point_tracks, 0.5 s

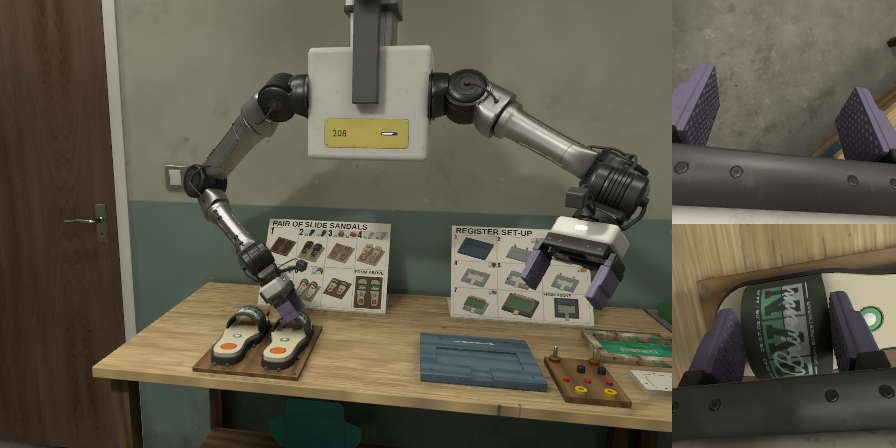R -113 234 1349, 57 82 7, -15 18 -97, 65. L 331 91 733, -55 81 -19, -53 -16 83, 94. Base. Camera 576, 1 -98 -19
0: (267.5, 273.6, 1.341)
1: (296.7, 304.4, 1.390)
2: (289.4, 315.6, 1.308)
10: (597.8, 218.8, 0.756)
11: (527.8, 275.6, 0.780)
12: (598.9, 296.5, 0.685)
base: (0.000, 0.000, 0.000)

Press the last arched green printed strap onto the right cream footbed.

0: (267.7, 273.1, 1.340)
1: (297.2, 303.2, 1.396)
2: (288.9, 316.1, 1.302)
10: (597.8, 218.2, 0.755)
11: (527.8, 275.1, 0.780)
12: (598.9, 295.9, 0.685)
